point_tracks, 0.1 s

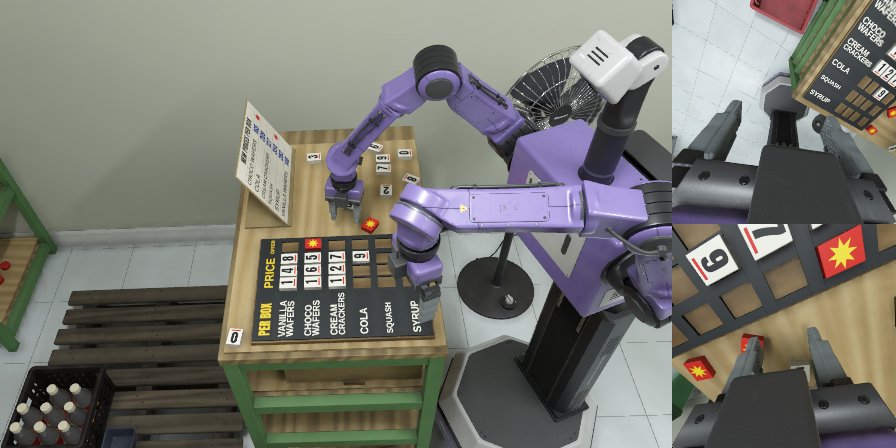R 27 -23 1592, 5 67 74, -97 -14 19, 54. L 137 121 1034, 5 66 75, -35 -69 63, 94. Base. Camera 1262, -5 -66 -75
0: (343.1, 183.2, 1.502)
1: (358.0, 216.6, 1.585)
2: (331.6, 212.8, 1.598)
10: (416.3, 248.3, 0.944)
11: (398.9, 267.3, 1.070)
12: (427.0, 316.3, 0.998)
base: (0.000, 0.000, 0.000)

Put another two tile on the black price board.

0: (346.8, 165.7, 1.550)
1: (360.8, 199.6, 1.630)
2: (335.9, 194.4, 1.649)
10: (416.2, 248.2, 0.944)
11: (398.8, 267.2, 1.070)
12: (426.9, 316.2, 0.998)
